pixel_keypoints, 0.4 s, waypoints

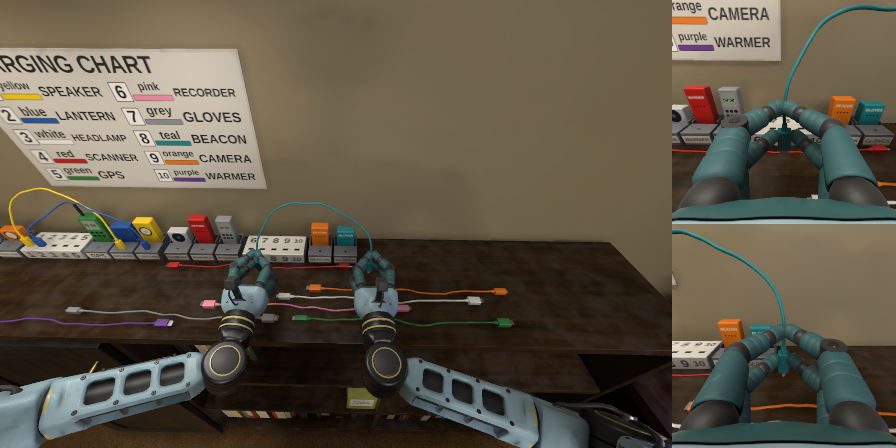R 77 84 590, 1 -68 73, 100 1 0, 0, tips 19 -3 131, 19 6 132, -19 10 131, -19 -12 131. L -175 81 593, 2 -68 73, 100 1 -1, 0, tips 19 4 130, 19 -5 131, -19 -12 130, -19 14 131. Base. Head 0 43. Camera 576, 0 -73 -68

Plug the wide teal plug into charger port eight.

R541630500t500527481i500459466m500460470r500539471 L407626499t500472481i500540466m500538473r500461472 B500500500 E500500
